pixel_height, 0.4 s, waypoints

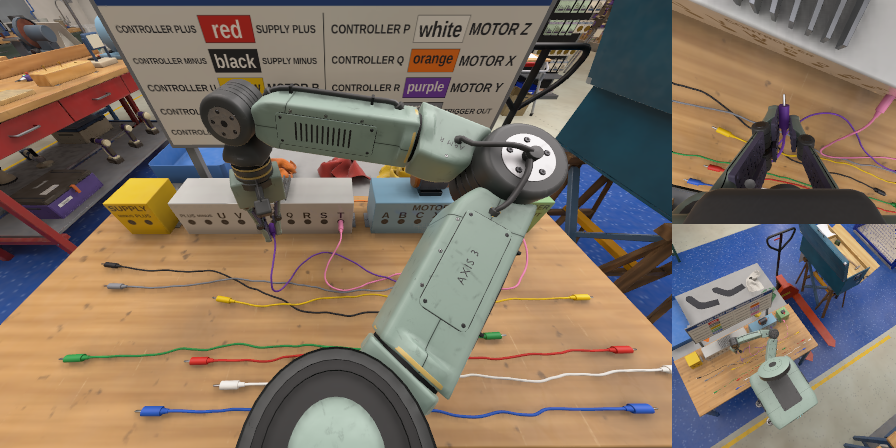R -142 363 334, -1 100 3, 94 0 34, 12. Base. Head 0 46. Camera 477, 0 72 69, 100 0 0

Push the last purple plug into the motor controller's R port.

R299228090499533500488 B500500500 E501500
